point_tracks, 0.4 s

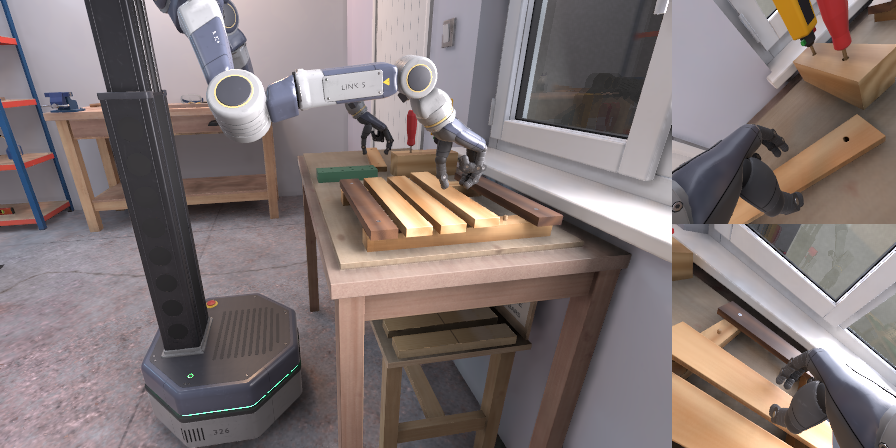R 249 -88 734, 3 90 43, 98 -11 15, 29, tips 15 24 124, 24 67 126, 7 68 125, -10 40 66, -21 39 59. L 143 -264 1272, 2 92 39, -100 2 0, 61, tips 15 -9 125, 23 -84 126, 6 -84 125, -10 -40 66, -21 -39 59. Base. Camera 1065, -2 -92 -39
0: (462.1, 121.2, 0.683)
1: (444.0, 181.6, 0.731)
2: (465.8, 179.6, 0.738)
3: (0.015, 0.024, 0.124)
4: (0.024, 0.067, 0.126)
5: (0.007, 0.068, 0.125)
6: (-0.010, 0.040, 0.066)
7: (-0.021, 0.039, 0.059)
10: (375.6, 114.9, 1.225)
11: (363.5, 149.8, 1.272)
12: (386.0, 149.4, 1.272)
13: (0.015, -0.009, 0.125)
14: (0.023, -0.084, 0.126)
15: (0.006, -0.084, 0.125)
16: (-0.010, -0.040, 0.066)
17: (-0.021, -0.039, 0.059)
base: (0.000, 0.000, 0.000)

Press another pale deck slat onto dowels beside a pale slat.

0: (483.4, 130.0, 0.610)
1: (464.7, 196.2, 0.658)
2: (482.6, 194.4, 0.664)
3: (0.015, 0.030, 0.123)
4: (0.024, 0.061, 0.125)
5: (0.007, 0.061, 0.124)
7: (-0.021, 0.039, 0.060)
10: (375.6, 114.9, 1.225)
11: (363.5, 149.9, 1.272)
12: (386.0, 149.4, 1.271)
14: (0.023, -0.085, 0.126)
